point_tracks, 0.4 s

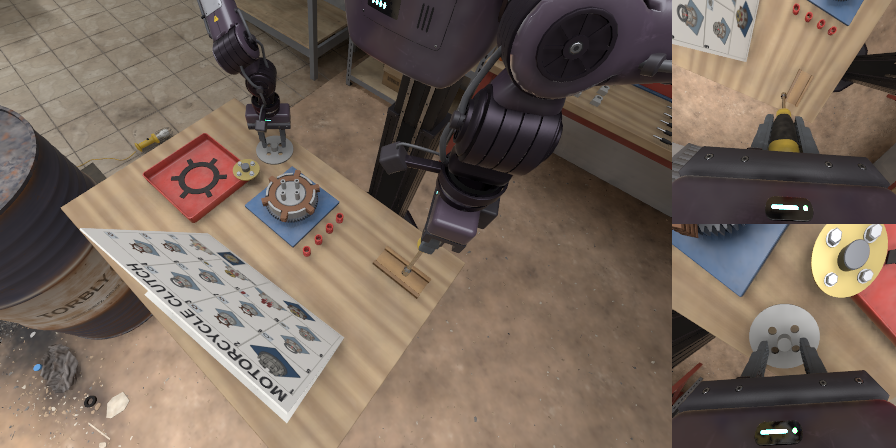R -181 -237 877, -4 48 88, -100 4 -7, 44. L 141 17 449, -3 47 88, 35 -82 45, 29. Base. Camera 1539, 4 -47 -88
0: (266.4, 108.2, 0.772)
1: (284.0, 141.4, 0.880)
2: (261.7, 141.9, 0.875)
10: (462.4, 187.9, 0.343)
11: (433.2, 220.9, 0.460)
12: (426.1, 248.5, 0.437)
base: (0.000, 0.000, 0.000)

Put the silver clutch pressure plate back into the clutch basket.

0: (267.1, 111.8, 0.782)
1: (284.4, 144.2, 0.890)
2: (262.4, 144.7, 0.885)
10: (462.6, 187.7, 0.343)
11: (431.4, 228.7, 0.453)
12: (428.5, 240.0, 0.444)
